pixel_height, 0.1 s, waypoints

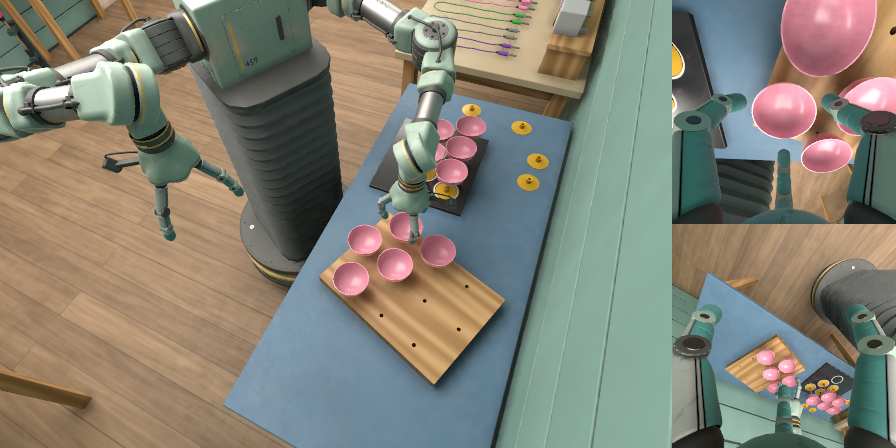R -307 567 432, 0 100 0, 36 0 93, 142, tips 0 -82 147, 71 41 147, -71 41 147. L 113 832 532, 1 100 0, 13 0 -99, 94, tips 0 55 146, 47 -28 147, -47 -28 147. Base. Camera 952, -6 84 54, 100 8 0

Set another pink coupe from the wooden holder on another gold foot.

R193197385500500500500 L405224097500500500499t500499500i500500500m500500500 B500500500
